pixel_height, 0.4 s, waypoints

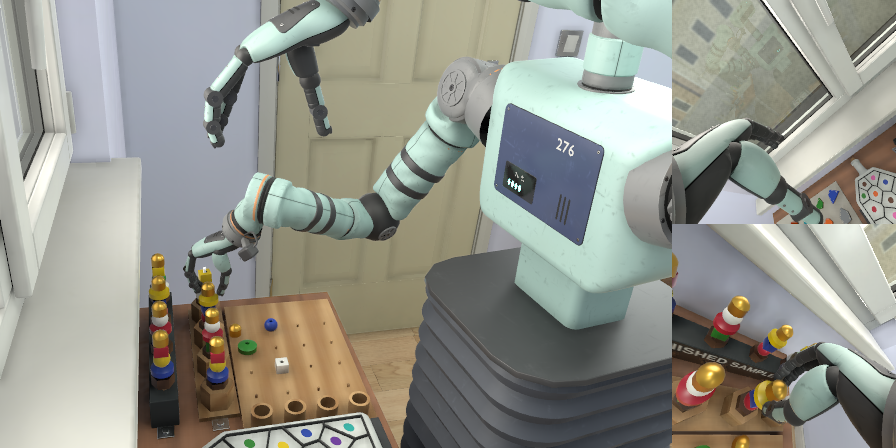R -172 579 883, 0 100 1, -96 0 26, 26, tips 12 19 105, 20 57 105, 6 59 106. L -44 174 528, 0 100 0, 93 0 37, 81, tips 13 10 103, 18 -89 104, 3 -90 105. Base. Camera 705, 3 45 89, 100 -8 0

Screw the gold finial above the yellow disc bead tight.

R208286125499399499501t500499500i500501500m500500500 L270127530500500500500 B500500500
